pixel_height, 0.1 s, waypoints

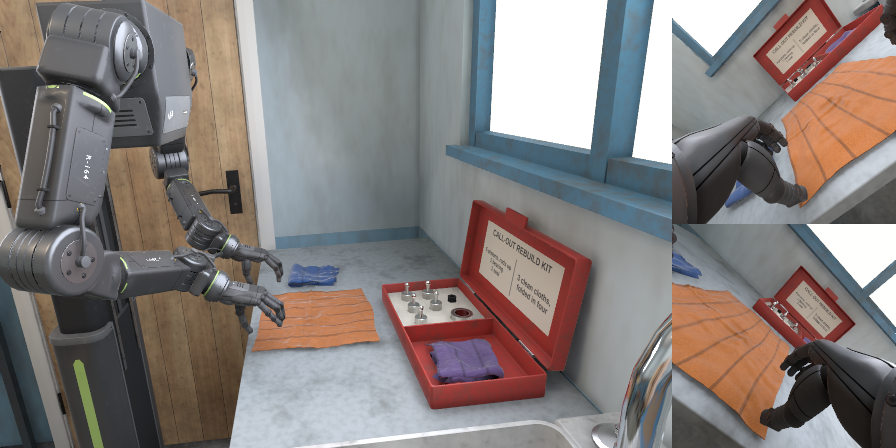R -174 459 839, 28 96 3, 95 -28 10, 54, tips 13 6 105, 18 73 105, 3 73 105, -11 73 103, -24 75 92. L -203 459 1055, 28 96 3, -95 28 -10, 54, tips 12 -6 105, 18 -73 105, 3 -73 105, -11 -73 102, -23 -75 92. Base. Camera 514, -1 28 96, 100 5 0

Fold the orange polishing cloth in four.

R253337022501501492501t500499500i500500500m500501500r500499500l500501500 L259293022501500491501t500500500i500501500m500500500r500500500l500500500 B501500500
